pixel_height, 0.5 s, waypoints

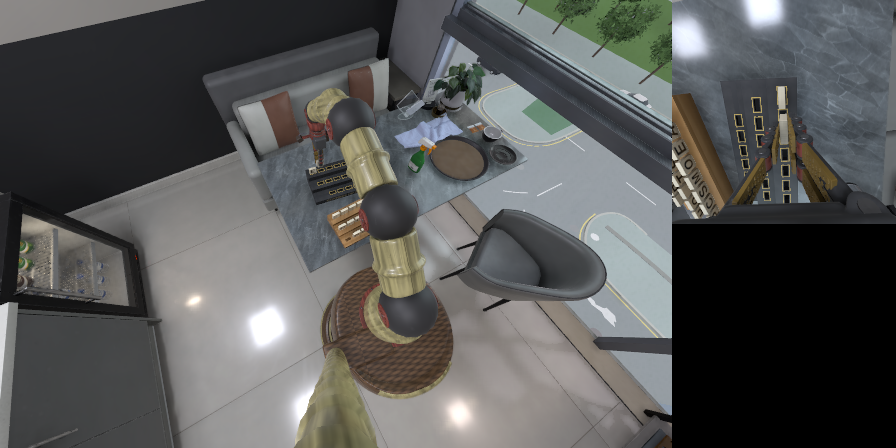R -77 869 758, 0 100 -1, -34 1 94, 11. Base. Camera 1017, 0 90 43, 100 0 0

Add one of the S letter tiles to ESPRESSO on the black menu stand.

R319161141501500500497
